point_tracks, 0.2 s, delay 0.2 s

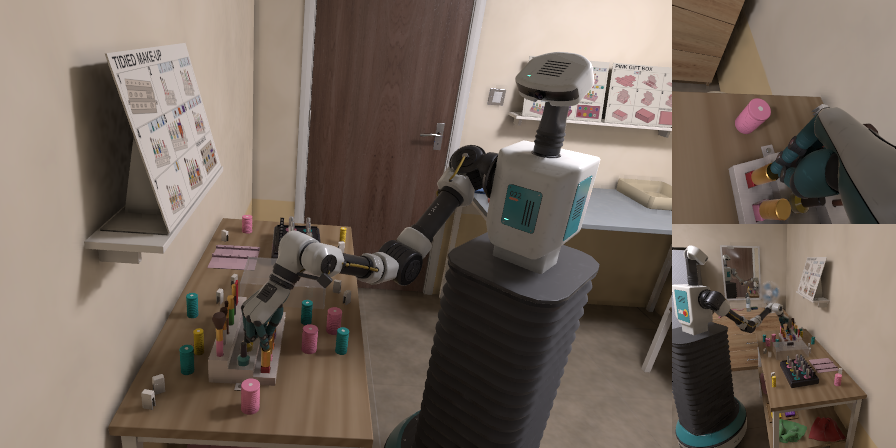R -157 265 1037, -8 92 39, -67 24 -70, 0, tips 8 46 122, 19 46 124, 6 43 71, -10 41 63, -21 40 56. Base. Camera 751, 8 -92 -39
0: (265.1, 296.6, 0.991)
1: (267.2, 341.5, 1.044)
2: (260.1, 345.3, 1.030)
3: (0.008, 0.046, 0.122)
4: (0.019, 0.046, 0.124)
5: (0.006, 0.043, 0.071)
6: (-0.010, 0.041, 0.063)
7: (-0.021, 0.040, 0.056)
base: (0.000, 0.000, 0.000)

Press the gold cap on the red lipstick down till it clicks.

0: (265.3, 300.3, 0.995)
1: (267.7, 344.7, 1.049)
2: (260.7, 348.6, 1.035)
3: (0.013, 0.046, 0.122)
4: (0.019, 0.048, 0.124)
5: (0.006, 0.043, 0.074)
6: (-0.010, 0.040, 0.065)
7: (-0.021, 0.040, 0.058)
